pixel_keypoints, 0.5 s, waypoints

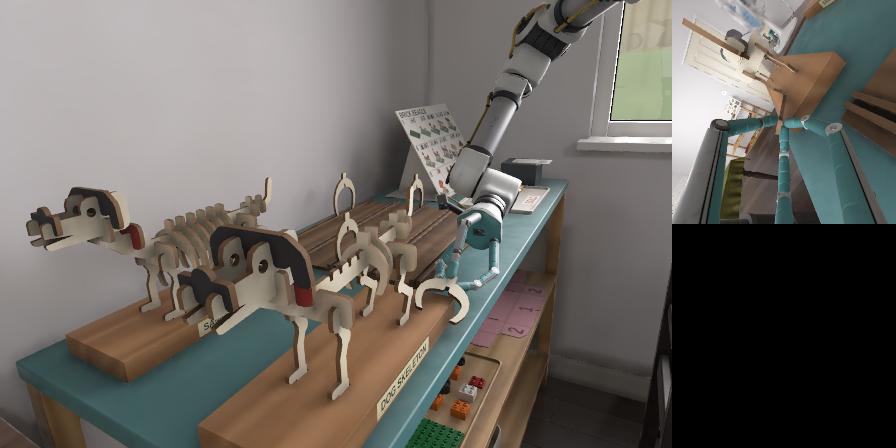R 180 90 696, -49 53 -69, 19 84 50, 8, tips 0 -17 199, 6 4 200, -6 4 200. Base. Camera 342, -5 -96 -29

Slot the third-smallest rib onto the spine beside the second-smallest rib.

R636519498614574500615591496t500500500i499500500m501500500 B500500500
